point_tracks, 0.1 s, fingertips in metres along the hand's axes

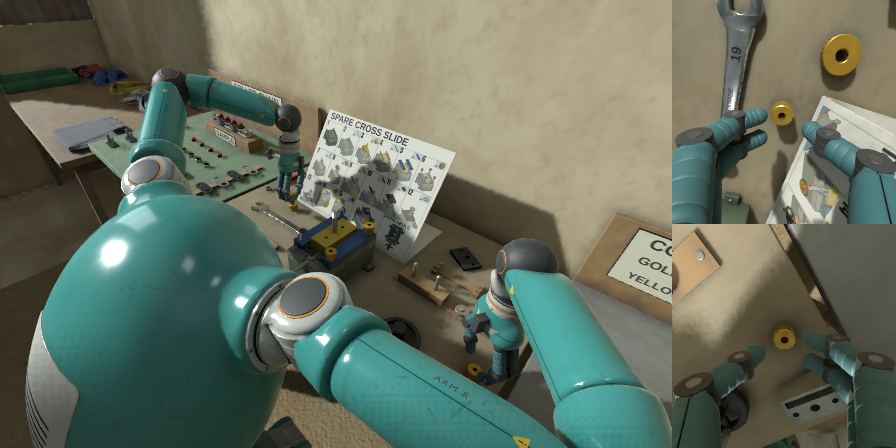R 257 242 606, -2 80 61, 27 59 -76, 34, tips 0 -26 146, 12 26 146, -12 25 146. L -129 -90 1030, -2 79 61, 48 -53 70, 31, tips 0 25 145, 12 -23 146, -12 -23 146. Base. Camera 1453, 2 -79 -61
0: (499.5, 316.0, 0.534)
1: (469.9, 345.1, 0.627)
2: (488.1, 372.3, 0.586)
3 thumb: (0.000, -0.026, 0.146)
4 index: (0.012, 0.026, 0.146)
5 middle: (-0.012, 0.025, 0.146)
10: (289.8, 157.3, 0.957)
11: (297.1, 189.5, 1.047)
12: (287.4, 197.3, 1.012)
13 thumb: (0.000, 0.025, 0.145)
14 index: (0.012, -0.023, 0.146)
15 middle: (-0.012, -0.023, 0.146)
base: (0.000, 0.000, 0.000)

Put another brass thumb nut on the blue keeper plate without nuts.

0: (498.3, 318.0, 0.538)
1: (469.3, 346.8, 0.631)
2: (487.1, 373.7, 0.590)
10: (289.8, 157.2, 0.956)
11: (297.5, 189.0, 1.049)
12: (287.0, 197.5, 1.010)
13 thumb: (0.000, 0.027, 0.145)
14 index: (0.012, -0.026, 0.146)
15 middle: (-0.012, -0.026, 0.146)
